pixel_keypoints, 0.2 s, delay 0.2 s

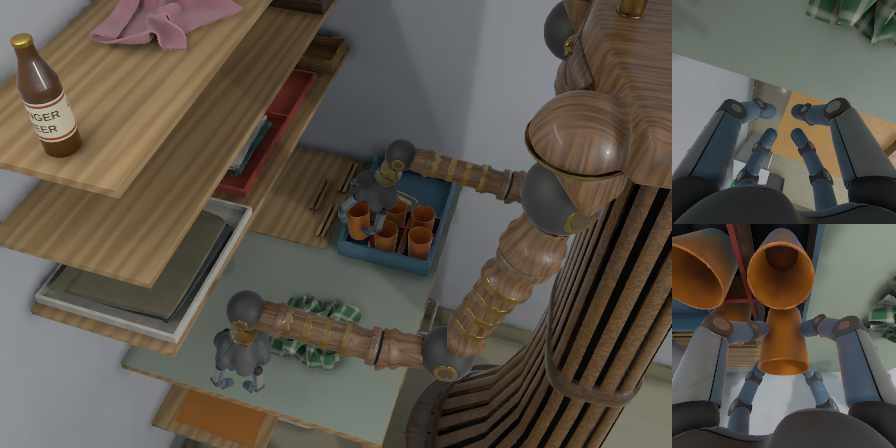R 66 -25 1994, -35 54 77, -85 15 -50, 68, tips 0 -43 179, 43 0 178, 1 45 178, -45 -1 178. L -226 353 1640, -15 63 76, 75 -43 50, 37, tips 0 28 179, 28 0 179, 0 -28 179, -29 0 179. Base. Camera 1594, -2 -68 -74

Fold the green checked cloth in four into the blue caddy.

R539434485537467488506475484t500492500i509500500m499507501r493501501 L406685500414711501393733499t500500500i500500500m500500500r500500500 B500500500
